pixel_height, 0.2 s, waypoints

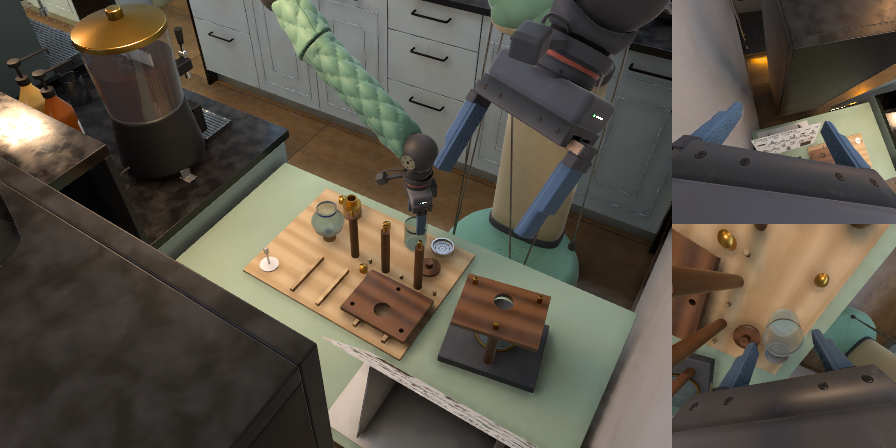R 131 1051 1025, 0 100 0, -14 0 99, 75. L 118 390 415, -49 81 -33, -49 6 87, 110. Camera 1164, -5 72 69, 100 7 0

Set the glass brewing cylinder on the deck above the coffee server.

R415223093500500500500 L484189773
